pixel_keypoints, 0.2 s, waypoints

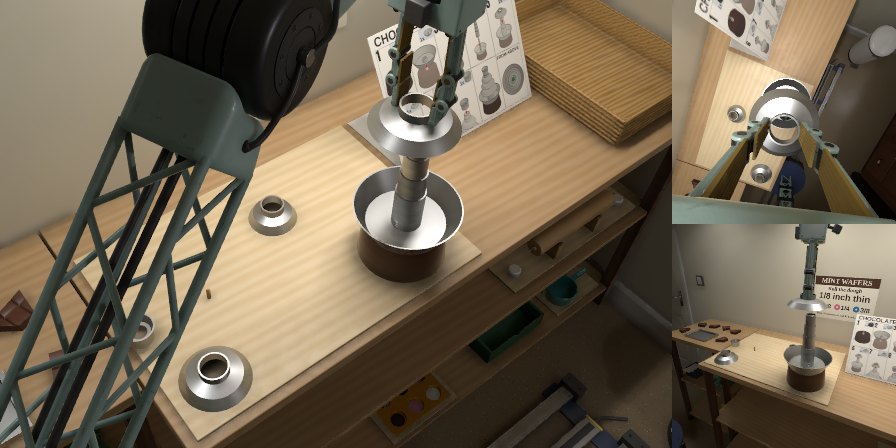R 132 -198 1193, -5 65 76, 79 50 -37, 58. Base. Camera 1187, 4 -64 -77

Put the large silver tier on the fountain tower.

R593234514566312512601340515
